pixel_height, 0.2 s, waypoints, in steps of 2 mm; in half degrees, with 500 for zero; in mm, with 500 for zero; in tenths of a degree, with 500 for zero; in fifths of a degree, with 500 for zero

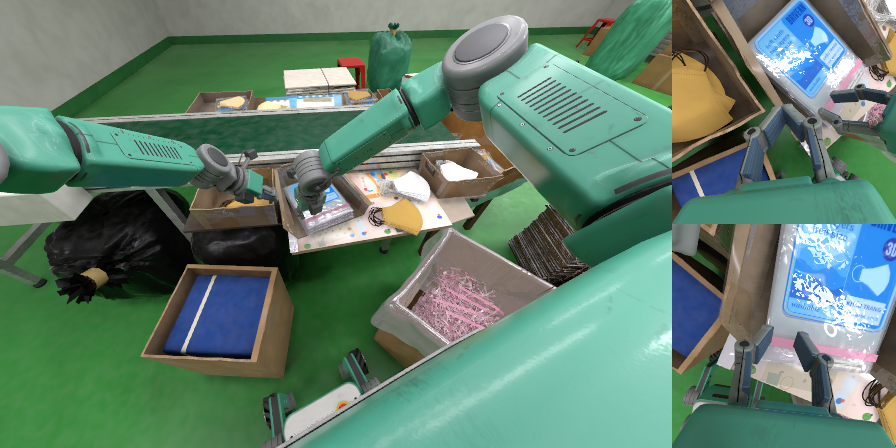R -86 514 473, -16 94 30, 89 0 46, 29. L -187 468 495, 42 80 42, 91 -37 -20, 0. Base. Head -25 50. Camera 1234, 0 77 64, 100 0 0

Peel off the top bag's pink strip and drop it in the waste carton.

R307212359500500500500 L273196383 B500500500
